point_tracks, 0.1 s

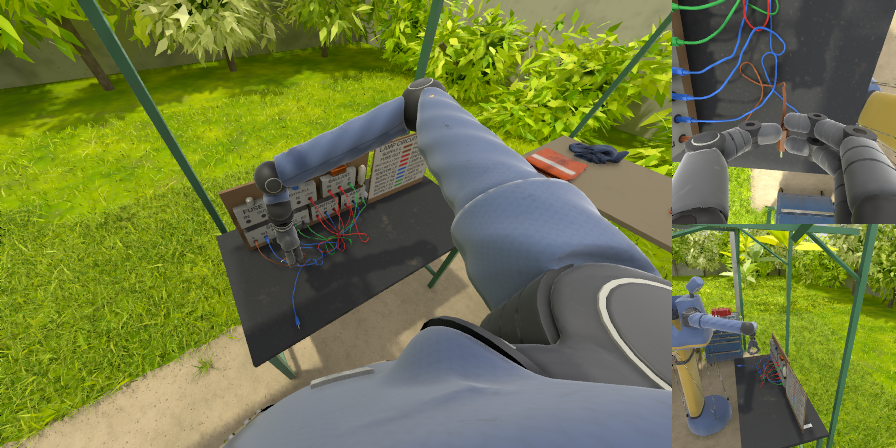R -170 125 852, -1 66 75, 54 64 -55, 2, tips 0 -14 159, 15 9 161, -15 12 161. Base. Head -23 49. Camera 910, 0 -66 -76
0: (285.6, 236.3, 0.762)
1: (289.2, 253.7, 0.858)
2: (291.6, 257.8, 0.846)
3: (0.000, -0.014, 0.159)
4: (0.015, 0.009, 0.161)
5: (-0.015, 0.012, 0.161)
base: (0.000, 0.000, 0.000)
head: (-0.407, 0.851)

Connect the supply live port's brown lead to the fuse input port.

0: (276.9, 231.3, 0.758)
1: (282.3, 249.1, 0.855)
2: (282.6, 253.5, 0.842)
3: (0.000, 0.002, 0.149)
4: (0.015, -0.004, 0.153)
5: (-0.015, -0.002, 0.153)
